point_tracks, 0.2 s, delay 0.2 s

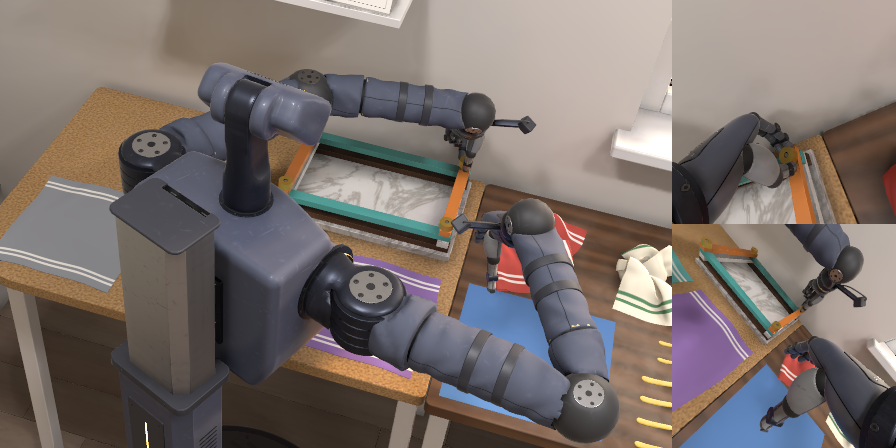R 262 65 1727, -8 72 69, -4 -69 72, 96, tips 15 -12 123, 21 106 124, 4 106 125, -13 107 122, -28 104 102. L 266 -131 2025, -8 73 68, -10 68 -73, 19, tips 16 -29 124, 23 -63 126, 6 -62 125, -9 -41 57, -21 -40 52. Base. Camera 2144, 8 -72 -69
0: (498.9, 209.9, 1.644)
1: (490.7, 284.7, 1.685)
2: (480.5, 236.8, 1.769)
3: (0.015, -0.012, 0.123)
4: (0.021, 0.106, 0.124)
5: (0.004, 0.106, 0.125)
6: (-0.013, 0.107, 0.122)
7: (-0.028, 0.104, 0.102)
10: (475.6, 111.8, 1.943)
11: (465.1, 164.9, 2.010)
12: (465.3, 153.1, 2.039)
13: (0.016, -0.029, 0.124)
14: (0.023, -0.063, 0.126)
15: (0.006, -0.062, 0.125)
16: (-0.009, -0.041, 0.057)
17: (-0.021, -0.040, 0.052)
base: (0.000, 0.000, 0.000)

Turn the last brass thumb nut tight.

0: (498.7, 209.7, 1.645)
1: (490.5, 284.5, 1.685)
2: (480.4, 236.7, 1.769)
10: (475.6, 111.8, 1.943)
11: (464.3, 162.3, 2.017)
12: (465.4, 155.1, 2.034)
13: (0.019, -0.063, 0.110)
14: (0.021, -0.045, 0.119)
15: (0.005, -0.048, 0.118)
16: (-0.010, -0.042, 0.057)
17: (-0.021, -0.042, 0.051)
